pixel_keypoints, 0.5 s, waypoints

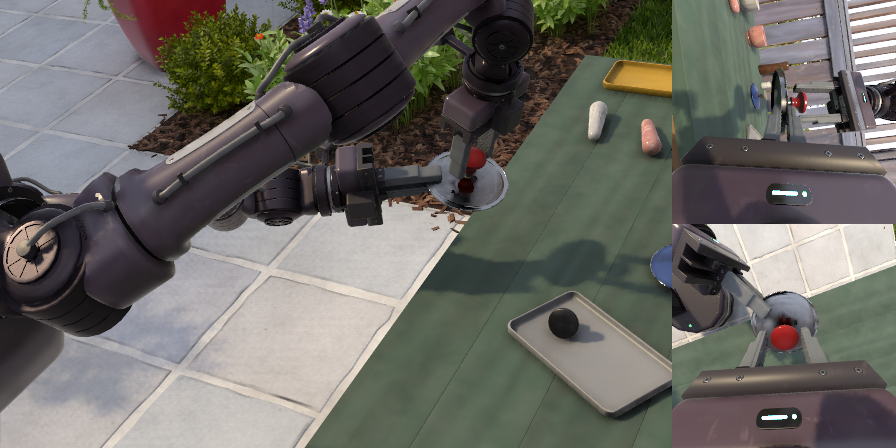R 173 -85 1268, -7 66 75, 69 -51 51, 46. L 127 -60 1300, 99 -11 -11, -15 -65 -74, 8. Camera 1662, -13 -81 -57

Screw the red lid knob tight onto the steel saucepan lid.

R651293500621415502645383498 L505445500594423502596438498
